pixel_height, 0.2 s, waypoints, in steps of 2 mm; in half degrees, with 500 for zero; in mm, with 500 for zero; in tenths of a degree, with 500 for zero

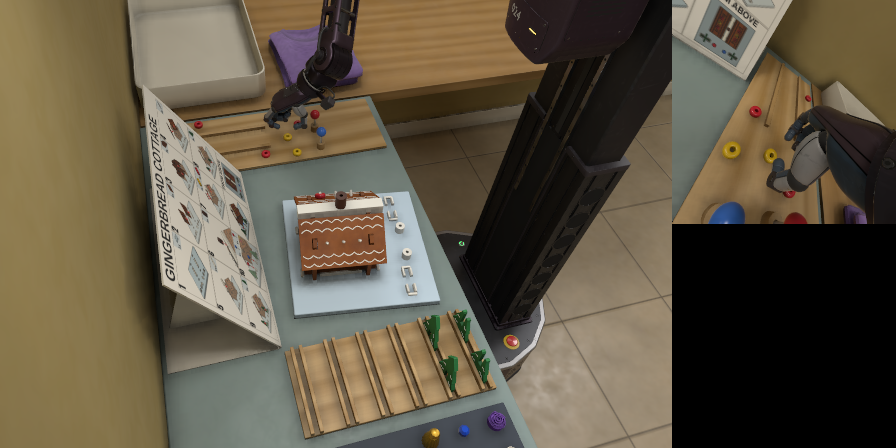R -66 863 944, 1 100 -1, -100 1 1, 17, tips 14 19 90, 14 60 92, 5 37 62, -8 34 55, -18 33 50. Base. Camera 1750, 4 79 62, 100 -5 0

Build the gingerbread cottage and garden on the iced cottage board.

R286130440501499500501t500500500i500500500m500500499r500500500l500500500
